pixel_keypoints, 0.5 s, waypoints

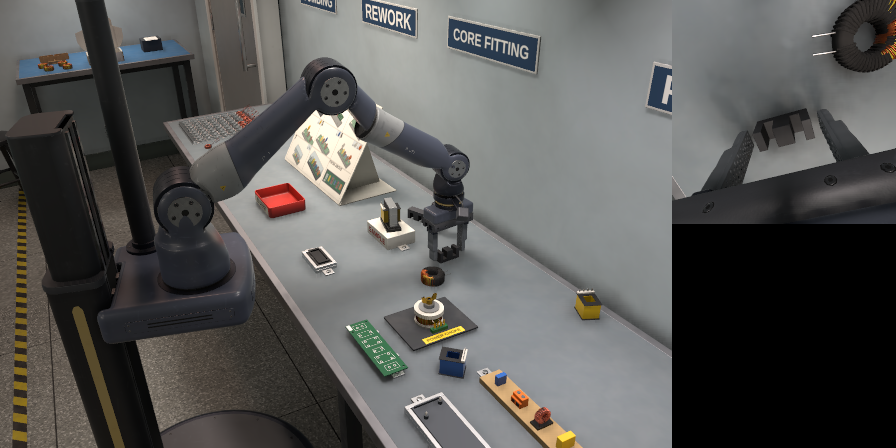R 265 62 1450, 6 88 47, -88 27 -40, 71. Base. Camera 771, -6 -88 -47

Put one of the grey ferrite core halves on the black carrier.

R611469499620530496599541503 B500500500
